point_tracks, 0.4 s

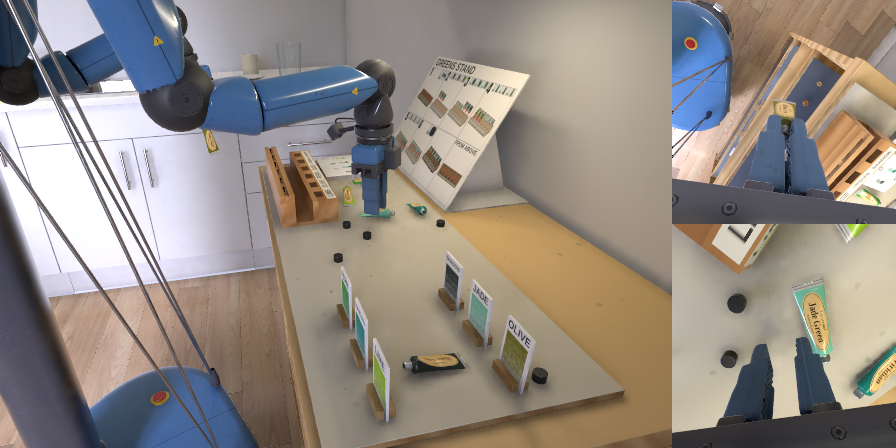R 75 -37 852, 5 90 43, 47 -40 79, 23. L -316 -243 1075, 20 86 47, 81 -41 42, 8. Base. Camera 387, -3 -90 -43
0: (373.3, 141.5, 0.801)
1: (369.7, 207.9, 0.836)
2: (378.8, 199.6, 0.869)
10: (185.2, 70.1, 1.018)
11: (208.3, 119.4, 1.081)
12: (197.5, 123.2, 1.069)
base: (0.000, 0.000, 0.000)

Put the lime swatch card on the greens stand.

0: (374.8, 148.3, 0.693)
1: (367.7, 223.3, 0.730)
2: (382.2, 214.8, 0.758)
10: (168.1, 66.8, 1.025)
11: (190.4, 116.5, 1.086)
12: (182.5, 119.1, 1.078)
